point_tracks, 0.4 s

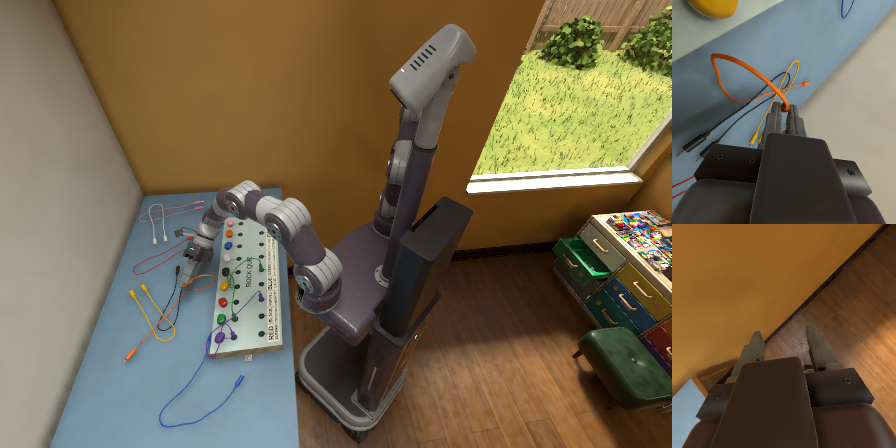R 277 -268 1400, 8 22 97, 89 42 -17, 60. L -500 186 1109, -38 92 -6, -13 -12 -98, 11. Base. Camera 1043, 5 -71 -70
0: (403.7, 147.4, 1.283)
1: (391.5, 156.3, 1.407)
2: (409.0, 163.5, 1.393)
10: (200.8, 245.0, 1.116)
11: (183.8, 278.3, 1.094)
12: (189.1, 277.9, 1.124)
base: (0.000, 0.000, 0.000)

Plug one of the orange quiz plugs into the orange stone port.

0: (403.6, 147.4, 1.283)
1: (391.4, 156.3, 1.407)
2: (408.9, 163.5, 1.393)
10: (218.8, 217.9, 1.164)
11: (202.0, 247.8, 1.161)
12: (207.2, 249.0, 1.175)
